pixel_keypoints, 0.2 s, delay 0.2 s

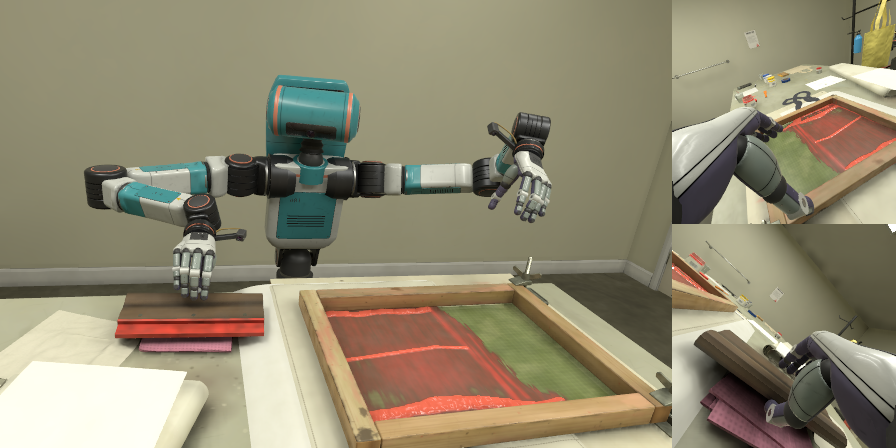R -254 135 938, 1 96 -29, 21 -28 -94, 49, tips 14 13 121, 21 77 123, 4 78 123, -13 78 119, -27 80 107. L 357 -33 1041, -47 88 8, -18 -18 97, 93, tips 15 10 122, 21 -103 119, 4 -105 123, -13 -106 119, -28 -102 98. Camera 504, 10 -94 -34

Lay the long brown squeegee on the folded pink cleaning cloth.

R370504519366597521365588517t501501500i500502500m500502500r500502500l500502500 L697399500
